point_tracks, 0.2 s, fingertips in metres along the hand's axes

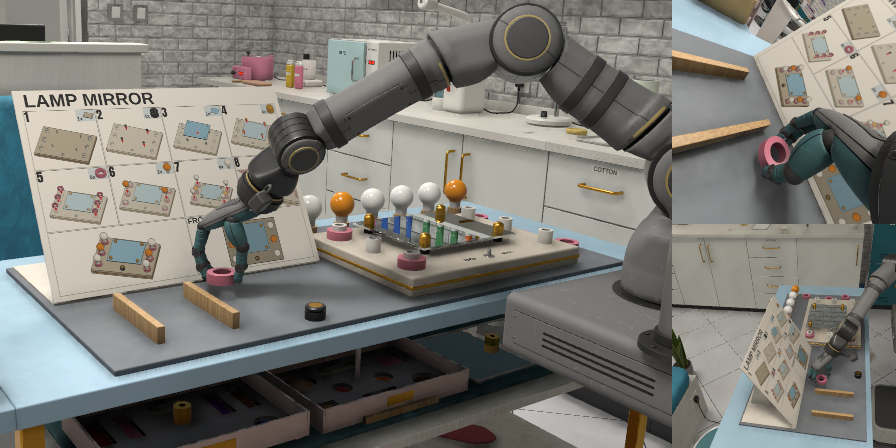R -160 67 1170, -4 97 24, -91 -13 39, 33, tips 12 13 104, 20 59 106, 5 58 105. Base. Camera 1234, 4 -97 -24
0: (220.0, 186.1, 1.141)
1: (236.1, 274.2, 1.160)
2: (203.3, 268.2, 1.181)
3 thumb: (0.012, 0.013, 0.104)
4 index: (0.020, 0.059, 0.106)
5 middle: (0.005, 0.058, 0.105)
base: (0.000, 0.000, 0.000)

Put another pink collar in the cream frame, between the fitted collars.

0: (256.2, 164.4, 1.163)
1: (266.6, 250.5, 1.185)
2: (243.6, 246.5, 1.200)
3 thumb: (0.014, 0.028, 0.102)
4 index: (0.019, 0.048, 0.103)
5 middle: (0.005, 0.053, 0.103)
